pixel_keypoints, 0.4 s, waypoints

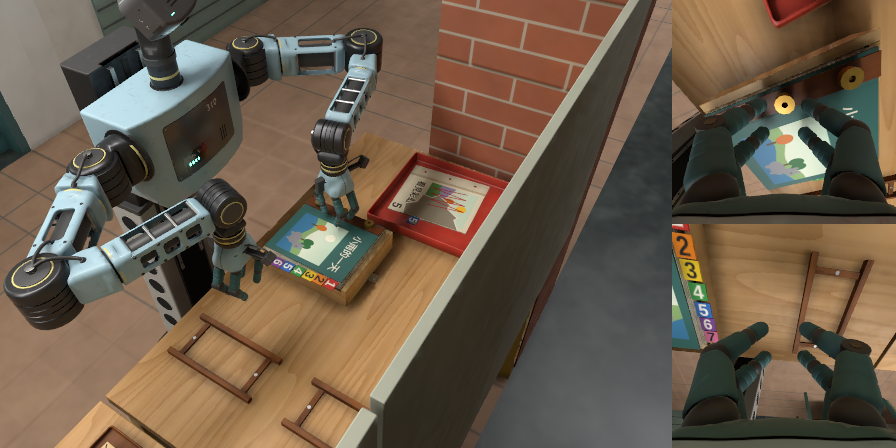R -187 118 1154, 4 70 71, -44 66 -62, 31, tips 19 -24 131, 19 23 131, -19 24 131, -19 -23 131. L 3 -28 1360, 5 70 72, 56 57 -60, 34, tips 19 25 131, 19 -25 131, -19 -25 131, -19 25 131. Base. Camera 1048, -5 -70 -71

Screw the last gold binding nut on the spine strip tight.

R396526500414571502398602498t500500500i500499500m500500499r500500500 L506427495517484508497485484t500497500i500505499m500505499r500494499 B500500500
